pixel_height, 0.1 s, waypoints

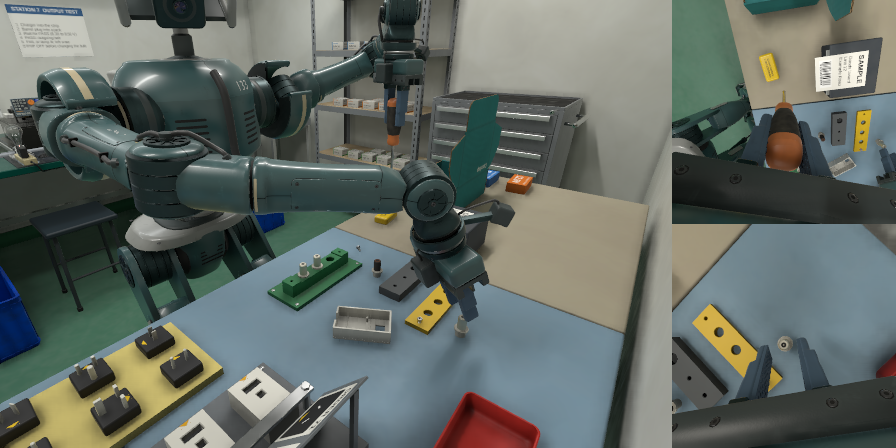R 185 348 441, 38 92 12, 29 0 -96, 30. L 128 142 826, -1 100 -1, 49 0 -87, 29. Base. Camera 413, 0 43 90, 100 1 0

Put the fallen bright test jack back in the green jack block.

R461308053500500499500 L393118270500500500471 B499500500
